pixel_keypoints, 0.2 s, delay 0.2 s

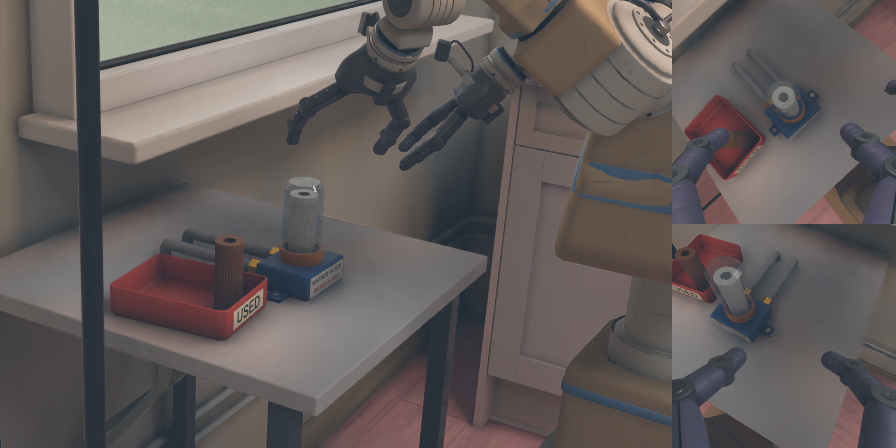R 97 -97 1475, -74 62 27, 5 -35 94, 66, tips 0 -41 146, 0 41 147. L 4 -101 1329, -38 59 71, 91 8 42, 99, tips 0 58 146, 0 -57 147. Base. Camera 585, 6 -94 -35

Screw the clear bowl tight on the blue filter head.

R639304500572406499571377502t500499500i500500500 L544275498548383500457367498t500500500i500500500 B500500500
